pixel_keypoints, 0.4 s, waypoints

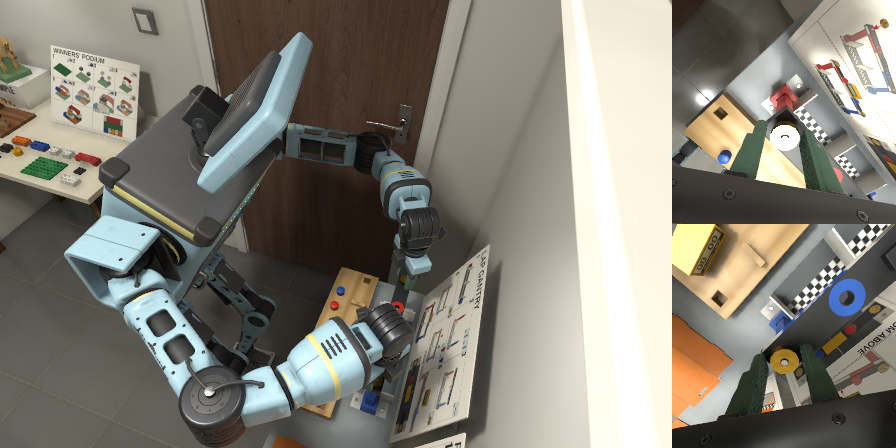R 86 330 894, -3 69 73, 79 -43 44, 35. L 179 141 1078, -4 69 73, 30 70 -65, 35. Base. Camera 1030, 4 -69 -73

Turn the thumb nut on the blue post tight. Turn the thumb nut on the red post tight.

R545690500540748492538710507 L576535500578584511558574489 B500500500
